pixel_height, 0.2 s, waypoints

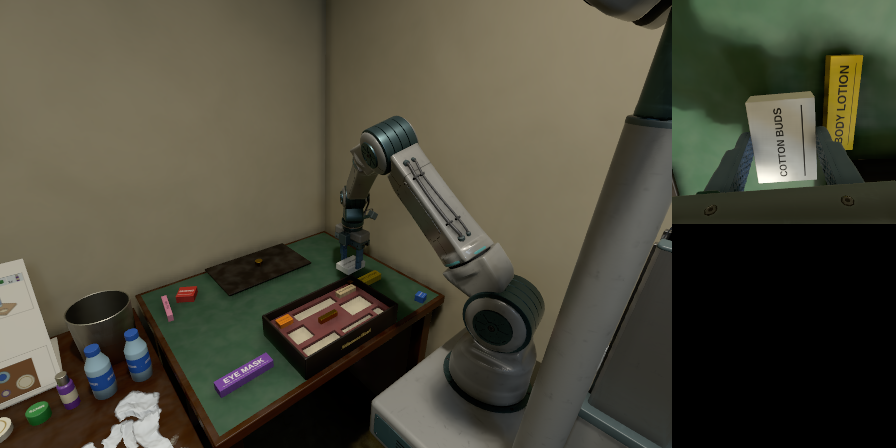R 59 579 987, 0 100 0, 69 0 -72, 54. Base. Camera 638, 1 41 91, 100 -2 0

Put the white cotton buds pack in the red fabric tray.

R351255096500501500492 B500500500
